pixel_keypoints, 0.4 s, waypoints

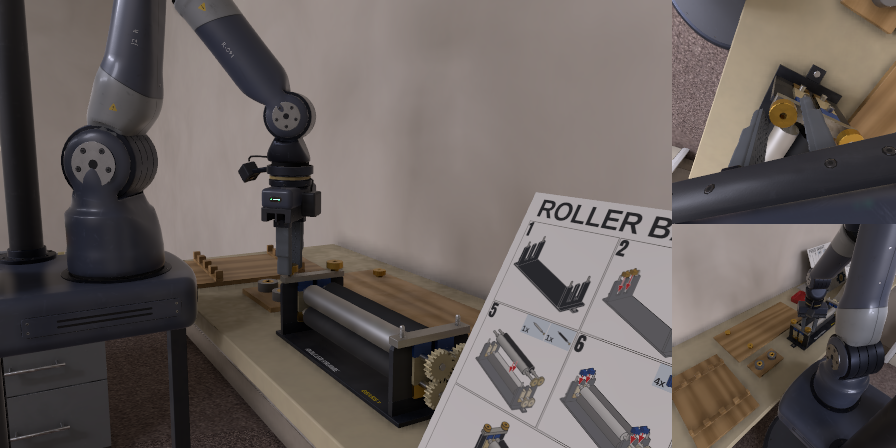R -71 61 933, -2 98 18, 30 -16 94, 34. Base. Camera 337, 0 -99 -17

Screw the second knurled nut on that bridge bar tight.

R453442500445560513462555486 B500500500
